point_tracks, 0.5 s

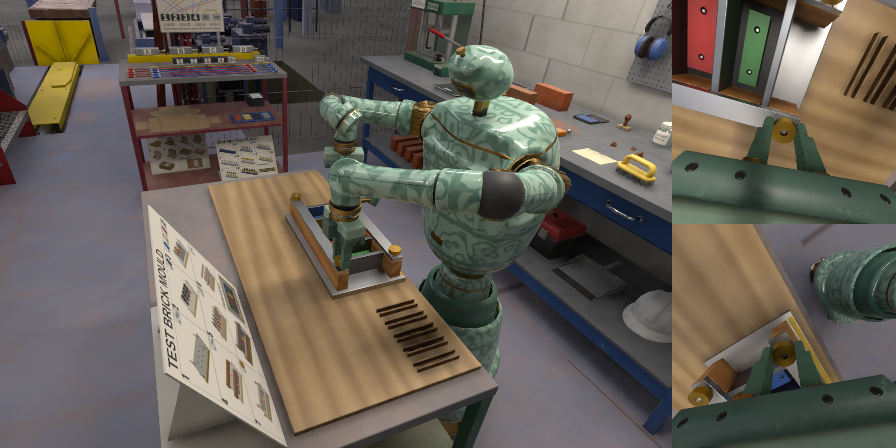R 17 -111 1276, -5 84 54, 100 0 9, 27. L 12 82 978, -5 84 54, 45 50 -74, 27. Base. Camera 1564, 5 -84 -54
0: (343.2, 148.8, 1.211)
1: (333.0, 186.0, 1.274)
2: (348.5, 186.1, 1.278)
10: (343.4, 214.1, 0.914)
11: (345.0, 264.3, 0.961)
12: (335.6, 252.8, 0.996)
base: (0.000, 0.000, 0.000)

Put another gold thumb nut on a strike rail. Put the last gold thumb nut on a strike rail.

0: (343.3, 149.2, 1.209)
1: (330.8, 186.3, 1.272)
2: (351.0, 186.8, 1.276)
10: (343.0, 214.3, 0.914)
11: (345.8, 266.5, 0.955)
12: (334.2, 251.1, 1.002)
